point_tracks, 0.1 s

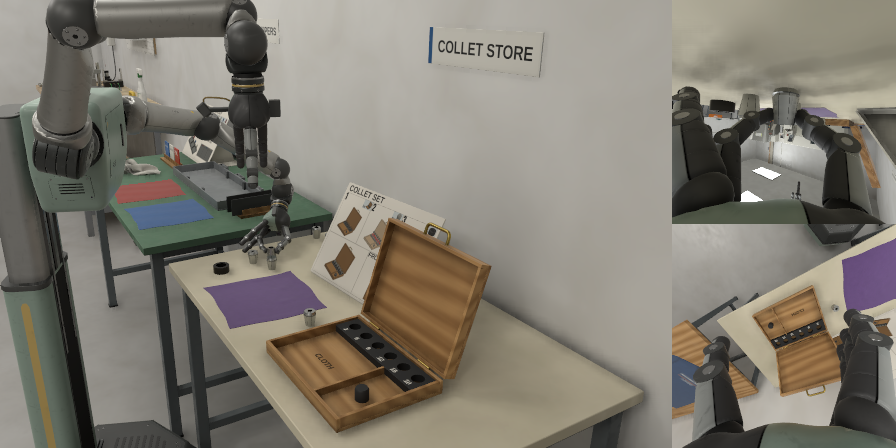R -160 -105 1182, 0 94 34, -14 -34 93, 126, tips 0 -75 145, 23 74 147, 0 74 147, -23 74 147. L -210 81 2002, -11 84 -53, 99 5 -14, 20, tips 0 21 144, 23 -93 137, 0 -17 146, -23 -93 137. Base. Camera 788, -1 -94 -34
0: (248.2, 105.6, 1.141)
1: (251.9, 178.7, 1.114)
2: (251.1, 159.3, 1.250)
3: (0.000, -0.075, 0.145)
4: (0.023, 0.074, 0.147)
5: (0.000, 0.074, 0.147)
6: (-0.023, 0.074, 0.147)
10: (276.4, 217.1, 2.066)
11: (276.4, 248.2, 2.000)
12: (264.2, 247.6, 2.005)
13: (0.000, 0.021, 0.144)
14: (0.023, -0.093, 0.137)
15: (0.000, -0.017, 0.146)
16: (-0.023, -0.093, 0.137)
base: (0.000, 0.000, 0.000)

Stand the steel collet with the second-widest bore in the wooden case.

0: (248.1, 105.5, 1.141)
1: (251.8, 178.7, 1.114)
2: (251.0, 159.2, 1.250)
10: (276.2, 215.2, 2.063)
11: (274.0, 246.6, 2.000)
12: (266.4, 246.2, 2.003)
13: (0.000, 0.006, 0.139)
14: (0.023, -0.087, 0.141)
15: (0.000, 0.002, 0.138)
16: (-0.023, -0.087, 0.141)
